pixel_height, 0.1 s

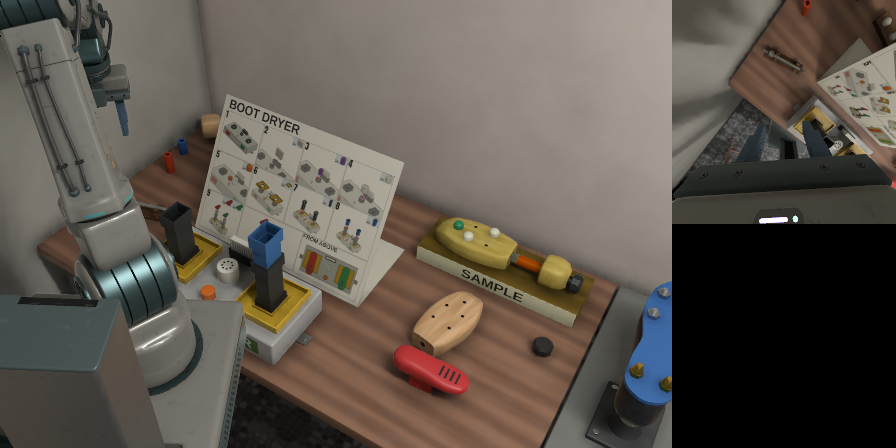R -419 757 1066, 0 100 0, 97 0 23, 51. Base. Camera 1059, 0 68 73, 100 -1 0

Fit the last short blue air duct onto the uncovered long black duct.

R116125285502509501500 B500500500
